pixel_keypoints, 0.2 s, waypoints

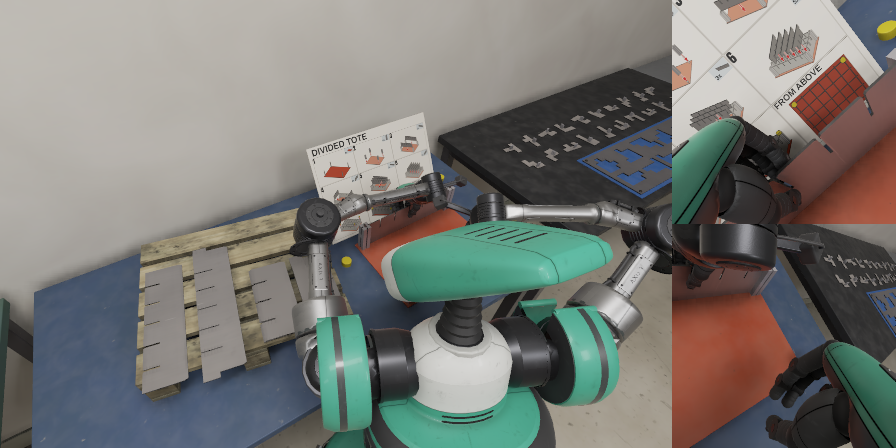R 334 53 909, -1 73 68, 46 -60 66, 14, tips 15 32 124, 24 61 126, 6 61 126, -10 40 66, -21 39 60. L 226 -40 1125, 1 66 75, 35 70 -62, 10, tips 15 -34 125, 21 -60 125, 4 -60 126, -12 -60 122, -27 -61 109. Base. Camera 858, -1 -69 -72

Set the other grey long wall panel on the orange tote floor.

R644476500629535502632524497t500501501i500500500m500500500l500500500 L579421475575473475570461480t500504500i500496500m500497500r500496500l500495500 B500500499
